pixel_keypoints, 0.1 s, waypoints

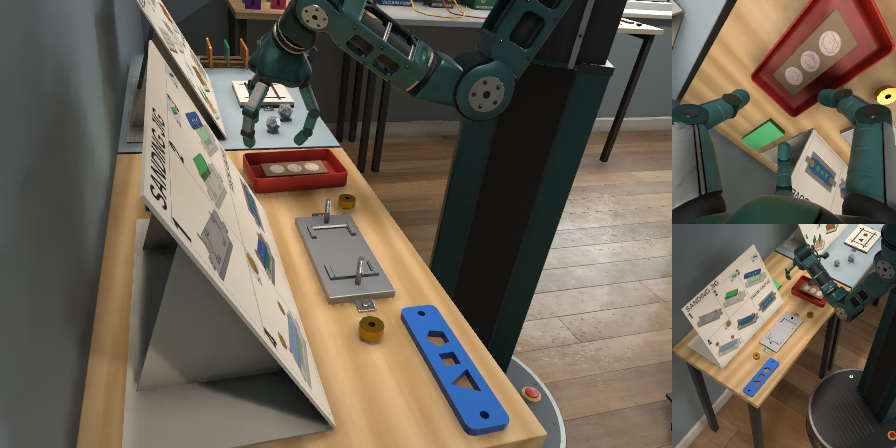R -114 -157 895, -25 82 52, 54 56 -62, 89, tips 0 -53 152, 46 26 152, -46 26 152. Base. Camera 432, 9 -86 -51

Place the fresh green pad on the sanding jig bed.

R432254490397336481432381496t500500500i500500500m500500500
